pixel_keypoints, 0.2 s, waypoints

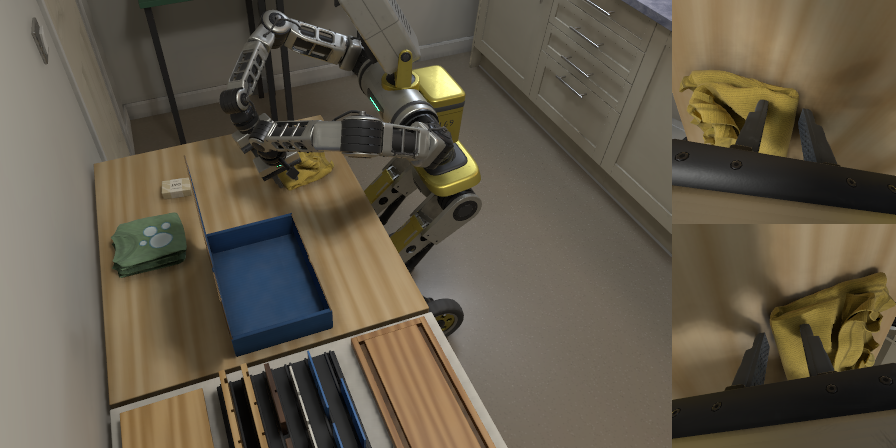R -186 -186 1618, 37 64 67, 81 -57 10, 36. L -133 -122 1553, 18 43 88, -88 47 -4, 36. Base. Camera 1052, -2 -70 -71

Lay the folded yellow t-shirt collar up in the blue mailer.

R415357503427412503443395503 L439399504442441503459427504 B500500500
